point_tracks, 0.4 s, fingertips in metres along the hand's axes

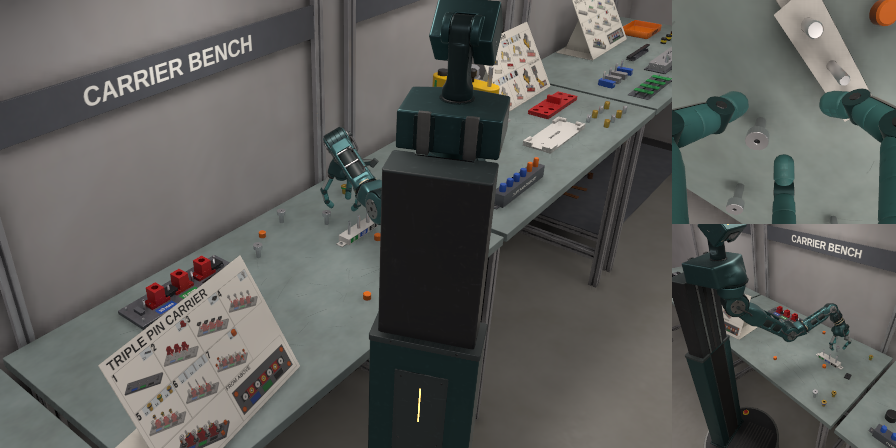R 26 -67 2202, 1 85 52, -28 50 -82, 63, tips 0 -40 152, 34 20 152, -35 20 152. Base. Camera 1174, -1 -85 -52
0: (343.4, 165.2, 2.140)
1: (347.2, 194.3, 2.236)
2: (339.7, 207.4, 2.168)
3 thumb: (0.000, -0.040, 0.152)
4 index: (0.034, 0.020, 0.152)
5 middle: (-0.035, 0.020, 0.152)
base: (0.000, 0.000, 0.000)

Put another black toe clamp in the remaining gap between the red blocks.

0: (344.6, 164.9, 2.141)
1: (348.5, 194.0, 2.238)
2: (340.9, 207.2, 2.170)
3 thumb: (0.000, -0.039, 0.152)
4 index: (0.035, 0.020, 0.152)
base: (-0.002, 0.000, -0.008)
